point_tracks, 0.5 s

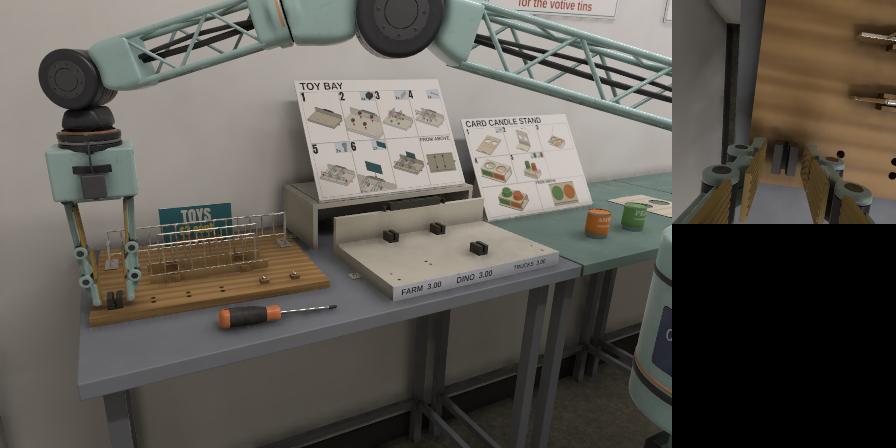R -379 106 829, 0 95 31, 93 -11 35, 38. Base. Camera 411, 0 -95 -31
0: (101.6, 218.2, 0.792)
1: (93.1, 288.3, 0.819)
2: (130.1, 283.0, 0.840)
base: (0.000, 0.000, 0.000)

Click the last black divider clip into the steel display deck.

0: (102.5, 221.9, 0.794)
1: (106.0, 289.9, 0.828)
2: (118.8, 288.1, 0.835)
